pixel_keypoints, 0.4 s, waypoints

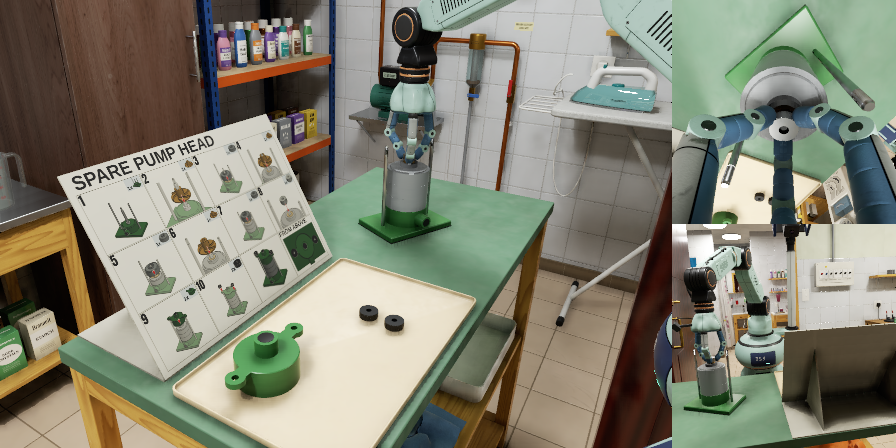R 155 -148 1120, -1 91 41, 83 24 -51, 19, tips 0 -17 146, 14 9 146, -17 9 147. Base. Camera 1296, 1 -91 -42

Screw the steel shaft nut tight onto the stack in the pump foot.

R576308501567392498576395503t500506497i493495496m509496496 B500500500
